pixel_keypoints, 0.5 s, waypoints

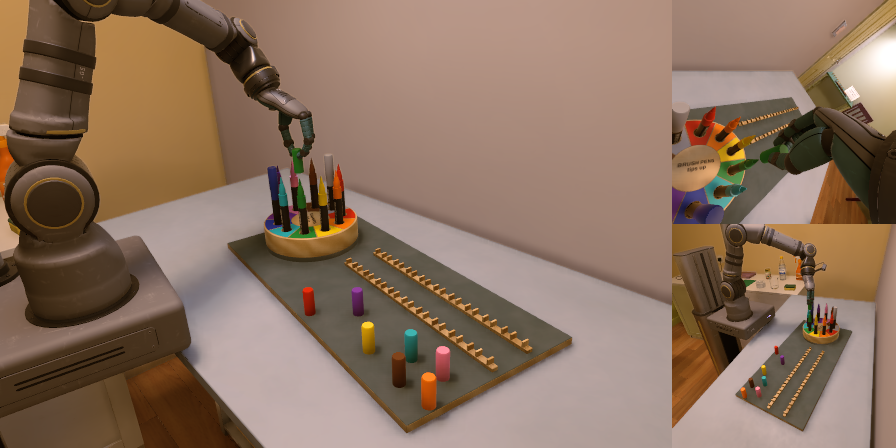R -69 -131 937, 7 91 40, 82 17 -54, 10, tips 13 29 104, 18 50 105, 3 52 105. Base. Camera 474, -7 -91 -40

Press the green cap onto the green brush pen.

R455297507457397504465400510t500510497i500495498m500495498 B500500500
